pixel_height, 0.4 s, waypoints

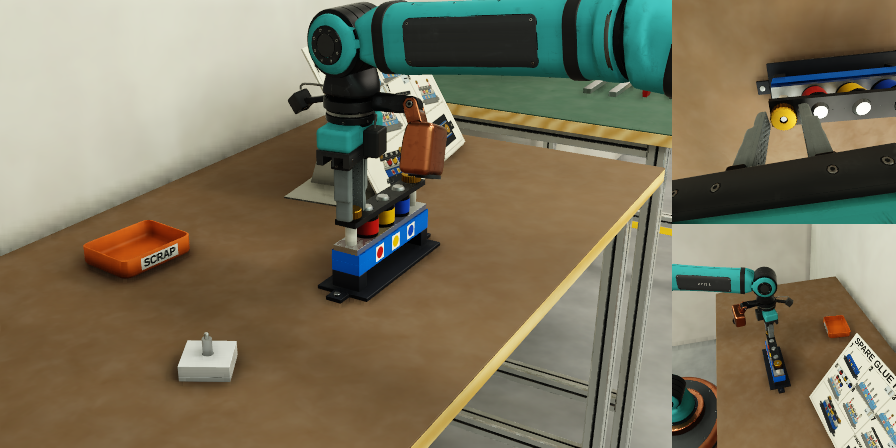R 15 451 1136, 0 100 0, 42 0 91, 33. Camera 573, 0 39 92, 100 1 0

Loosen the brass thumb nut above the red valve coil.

R350206122500504500467
